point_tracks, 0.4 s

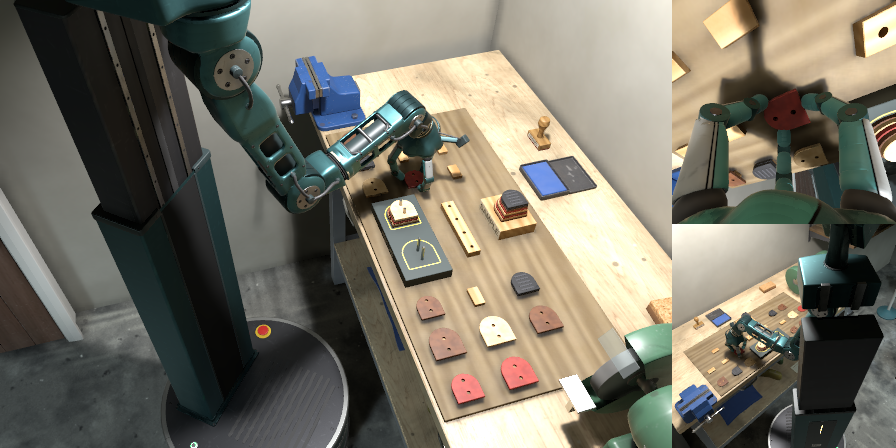R 184 -110 1418, 1 66 75, -65 58 -50, 47, tips 0 -30 153, 28 16 153, -28 16 153. Base. Camera 1870, -1 -66 -75
0: (419.4, 135.5, 1.327)
1: (423.1, 167.6, 1.434)
2: (406.2, 183.2, 1.401)
3: (0.000, -0.030, 0.153)
4: (0.028, 0.016, 0.153)
5: (-0.028, 0.016, 0.153)
base: (0.000, 0.000, 0.000)

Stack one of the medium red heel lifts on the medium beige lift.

0: (420.0, 131.3, 1.319)
1: (421.4, 166.0, 1.421)
2: (408.9, 177.5, 1.397)
3: (0.000, -0.003, 0.140)
4: (-0.006, -0.003, 0.133)
5: (0.005, -0.003, 0.133)
